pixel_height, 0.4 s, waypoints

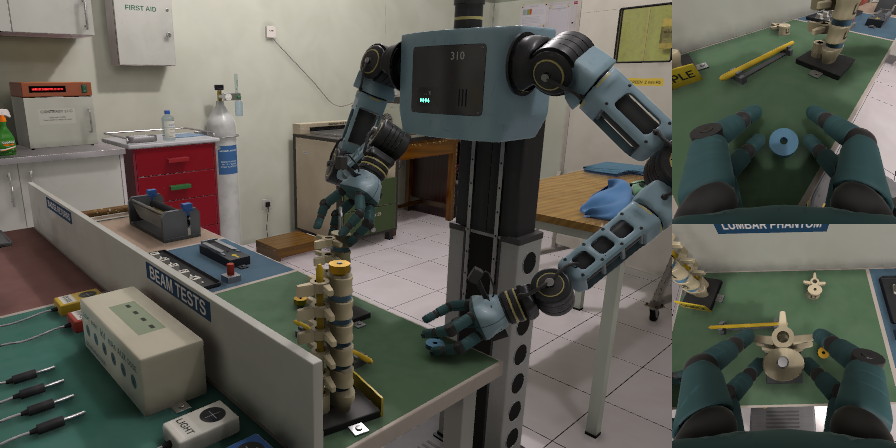R 1 297 1034, -50 77 -41, -63 0 77, 60, tips 19 -38 131, 19 38 131, -19 28 132, -19 -29 132. L 179 456 908, -89 43 16, 17 0 98, 45, tips 19 31 131, 19 -31 131, -19 -30 131, -19 30 131. Base. Camera 484, 0 26 96, 100 0 0

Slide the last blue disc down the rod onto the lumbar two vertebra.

R336231185500500500501t500500500i500501499m500496499r500504499 L433333026500500500489t500495500i500506500m500505500r500495500 B500500500
